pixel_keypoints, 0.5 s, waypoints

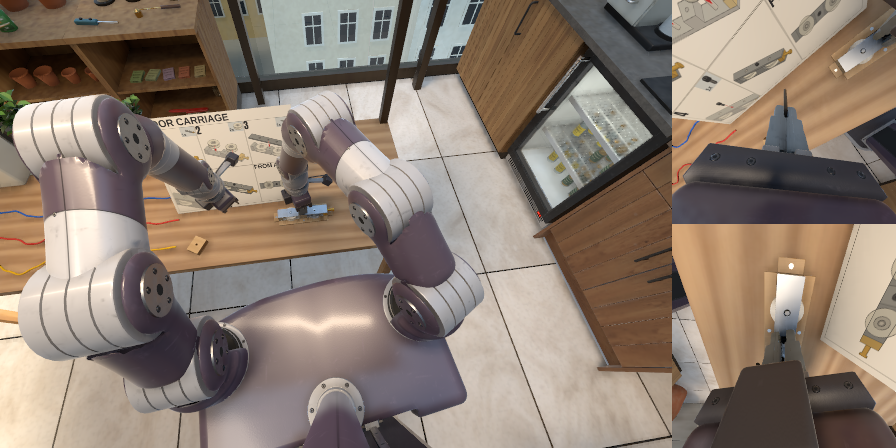R -109 -48 906, 0 44 90, -40 -82 41, 9. L -303 -66 791, -8 12 99, 73 68 -3, 4. Camera 831, 0 -44 -90

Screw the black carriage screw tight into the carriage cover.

R462445501463479504468474498 L376448500393465500389461500
